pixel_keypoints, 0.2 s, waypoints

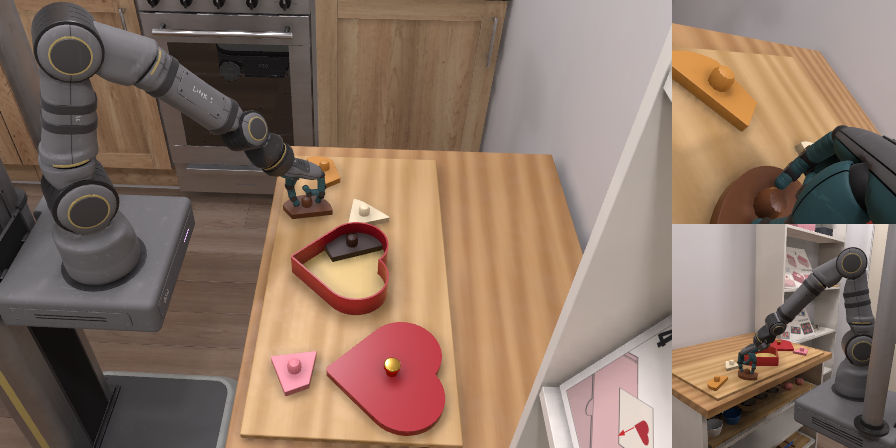R -56 -47 1246, 0 73 69, 97 -15 16, 18, tips 13 18 105, 13 61 105, 5 36 62. Base. Camera 860, 0 -73 -69

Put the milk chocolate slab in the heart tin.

R469389500463465500479460499t500504500i500497500m500500500 B500500500
